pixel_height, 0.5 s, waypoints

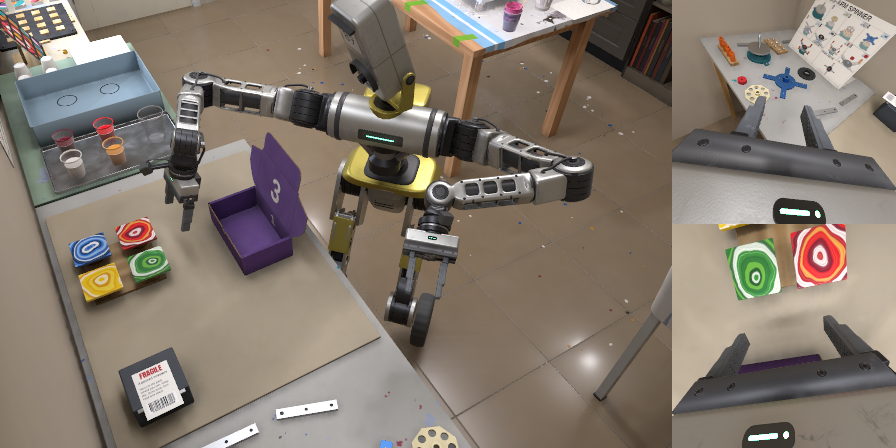R -401 1050 1039, -25 95 -16, -52 0 85, 104. L 180 960 726, -21 41 -89, -97 0 23, 50. Base. Camera 1196, 0 72 69, 100 0 0

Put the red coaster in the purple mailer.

R128212127497504505500 L422289236 B500500500
